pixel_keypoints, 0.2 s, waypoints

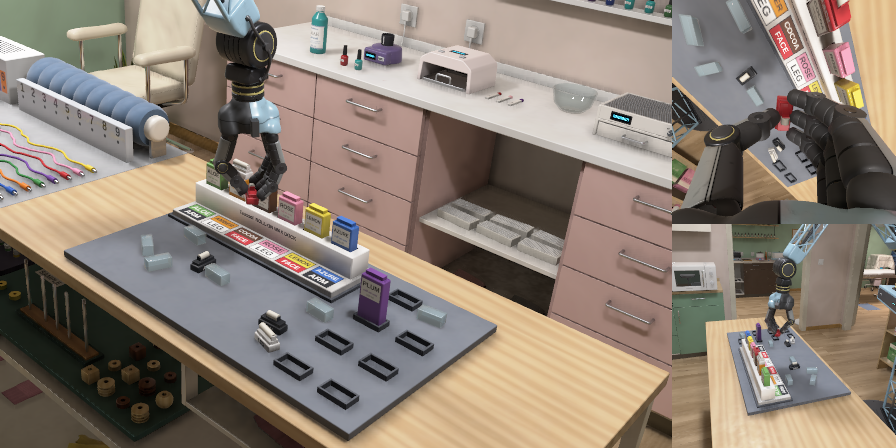R -165 -78 1575, -2 88 47, 96 -11 26, 12, tips 0 -17 175, 30 13 176, 0 18 178, -30 15 178. Camera 1692, 8 -89 -44

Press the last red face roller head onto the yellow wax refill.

R430345504426434505436430505t500502500i500502501m500494498r500499500
